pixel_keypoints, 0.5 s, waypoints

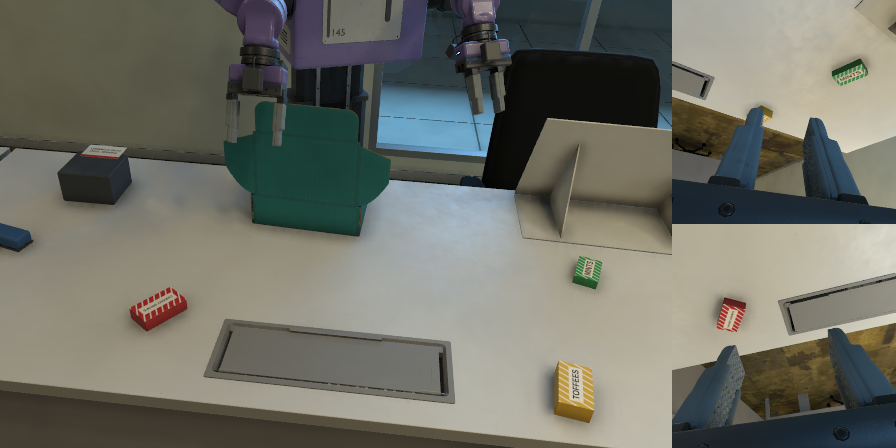R -144 -152 1079, -8 99 13, 99 10 -12, 71. L 295 -227 1187, 13 99 3, 96 -14 23, 35. Base. Camera 1483, 4 -84 -55

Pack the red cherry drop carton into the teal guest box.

R421265502392365501441371501 L641231500662320500636325500 B520501540
